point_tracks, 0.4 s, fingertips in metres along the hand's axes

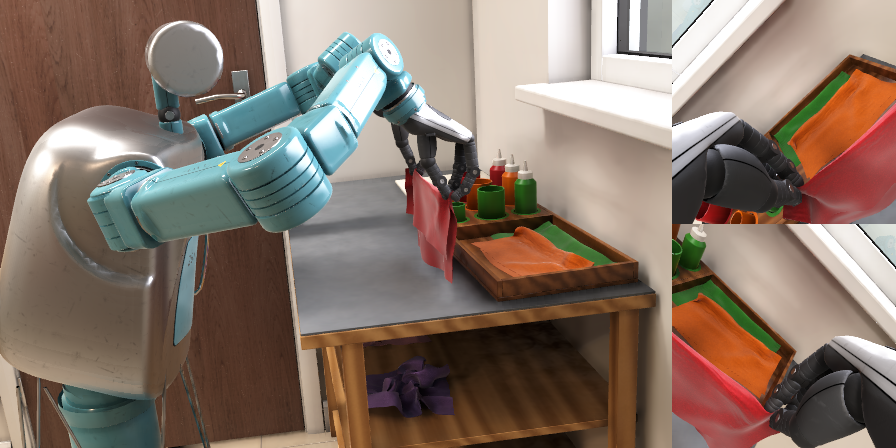R 166 -49 1089, 9 96 28, 99 -12 12, 0, tips 12 45 122, 22 52 124, 3 56 125. L 138 -99 1270, 10 96 28, -98 13 -12, 0, tips 14 -45 125, 23 -54 125, 4 -52 126. Base. Camera 442, -9 -96 -28
0: (442.7, 109.4, 1.055)
1: (439.9, 190.7, 1.087)
2: (452.8, 189.1, 1.090)
3 thumb: (0.012, 0.045, 0.122)
4 index: (0.022, 0.052, 0.124)
5 middle: (0.003, 0.056, 0.125)
10: (409.4, 97.2, 1.237)
11: (408.5, 167.1, 1.269)
12: (419.6, 165.7, 1.271)
13 thumb: (0.014, -0.045, 0.125)
14 index: (0.023, -0.054, 0.125)
15 middle: (0.004, -0.052, 0.126)
base: (0.000, 0.000, 0.000)

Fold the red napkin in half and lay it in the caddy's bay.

0: (444.7, 108.2, 1.055)
1: (441.8, 189.5, 1.087)
2: (454.8, 187.9, 1.089)
3 thumb: (0.019, 0.071, 0.109)
4 index: (0.019, 0.033, 0.115)
5 middle: (0.005, 0.044, 0.119)
10: (411.1, 96.1, 1.236)
11: (410.2, 166.1, 1.269)
12: (421.3, 164.6, 1.271)
13 thumb: (0.019, -0.079, 0.107)
14 index: (0.019, -0.035, 0.116)
15 middle: (0.005, -0.040, 0.119)
